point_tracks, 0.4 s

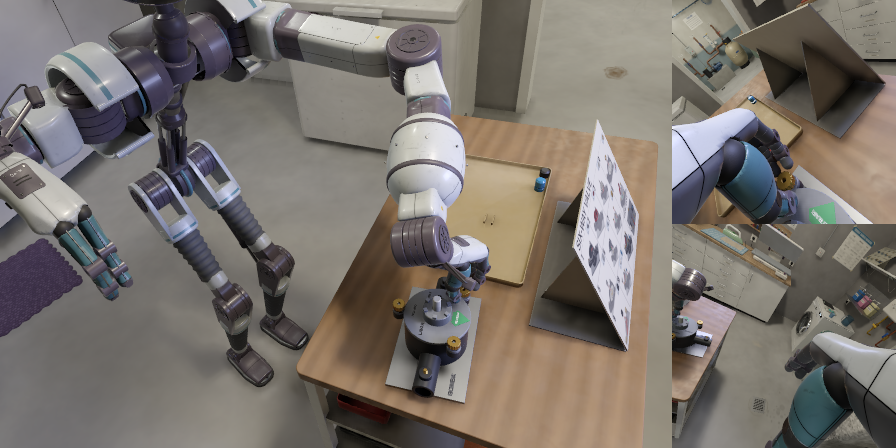R -346 48 733, 12 71 69, 76 38 -52, 119, tips 21 -14 152, 30 130 154, 6 130 155. L 264 133 1078, 11 71 69, -69 56 -46, 30, tips 21 -33 153, 34 -83 154, 9 -83 155. Base. Camera 1795, -12 -71 -69
0: (45.9, 193.4, 0.650)
1: (64.8, 237.7, 0.769)
2: (115.7, 279.1, 0.696)
3: (0.021, -0.014, 0.152)
4: (0.030, 0.130, 0.154)
5: (0.006, 0.130, 0.155)
10: (466.1, 247.8, 0.995)
11: (455.6, 294.6, 1.067)
12: (469.4, 279.8, 1.090)
13: (0.021, -0.033, 0.153)
14: (0.034, -0.083, 0.154)
15: (0.009, -0.083, 0.155)
base: (0.000, 0.000, 0.000)

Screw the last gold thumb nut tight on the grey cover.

0: (46.2, 193.1, 0.650)
1: (65.0, 237.4, 0.769)
2: (116.0, 278.8, 0.697)
10: (466.3, 247.1, 0.996)
11: (456.6, 291.8, 1.071)
12: (468.8, 281.1, 1.087)
13: (0.021, -0.035, 0.153)
14: (0.034, -0.076, 0.154)
15: (0.009, -0.073, 0.155)
